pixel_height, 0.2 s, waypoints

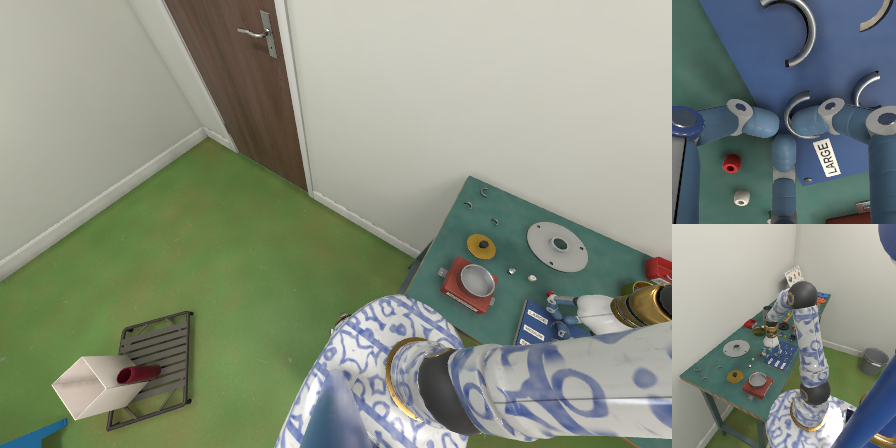R 565 613 61, 0 100 0, -100 0 -6, 11, tips 0 -13 132, 13 8 133, -11 6 132. Base. Camera 625, 0 87 49, 100 0 0

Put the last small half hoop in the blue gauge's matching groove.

R559320012500500500503t500498500i501500500m498501500 B500500500
